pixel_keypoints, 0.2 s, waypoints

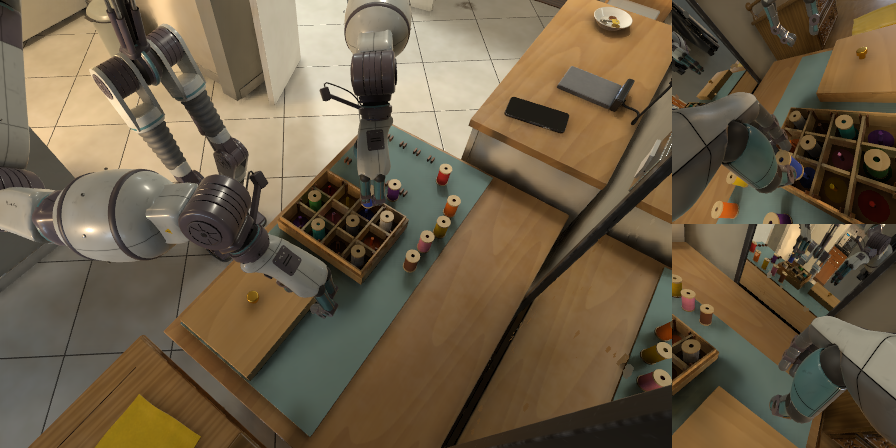R -58 126 763, 0 51 86, 89 40 -24, 42, tips 21 27 153, 30 89 154, 6 89 154. L 70 -80 942, 0 52 85, -13 -85 51, 24, tips 21 -36 153, 30 -80 155, 6 -80 156. Camera 899, -1 -52 -85

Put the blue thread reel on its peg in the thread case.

R463558502453588502484612501t500500500i501500500m500500500 L533393513528441505530456512t499494499i500500499m501505499
